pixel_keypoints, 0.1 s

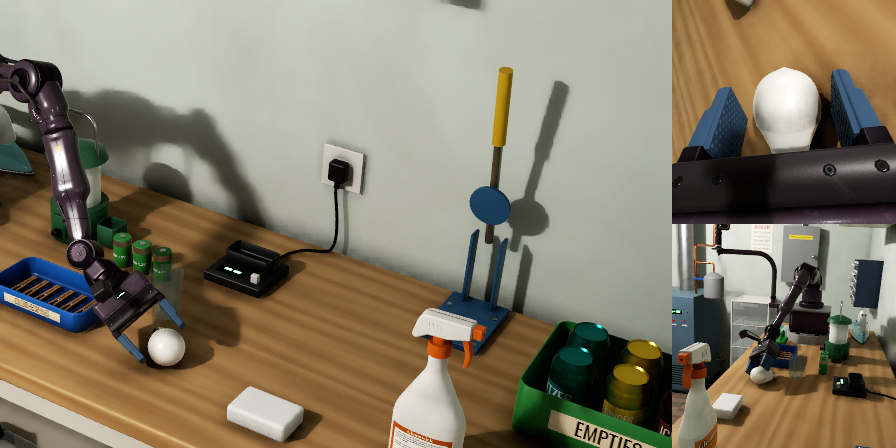R -283 181 1781, 67 72 -15, -74 65 -19, 71. Camera 1062, 8 -88 -47

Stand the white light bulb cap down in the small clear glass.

R284577495349646500301695500
